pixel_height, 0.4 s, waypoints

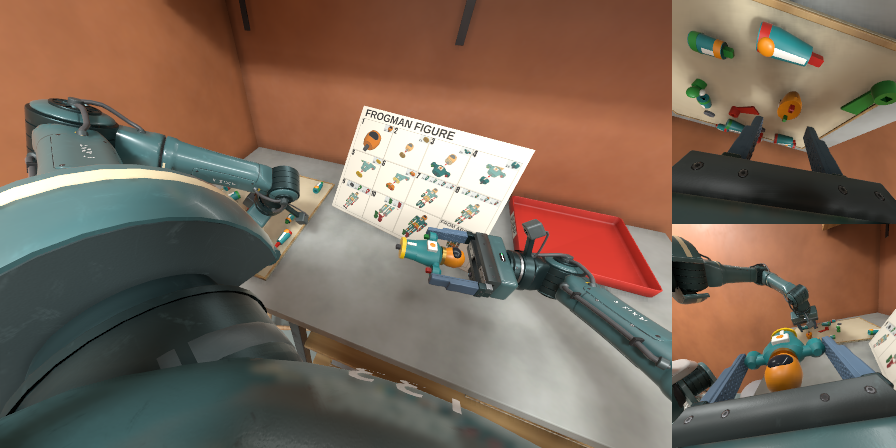R 181 369 303, -98 -5 20, 20 0 98, 102. L -220 465 485, -56 78 28, -37 7 -93, 57. Base. Head 47 44. Camera 527, 0 69 72, 100 0 0

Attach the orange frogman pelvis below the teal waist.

R436253158500514500490 L249221067513458468500 B500500500
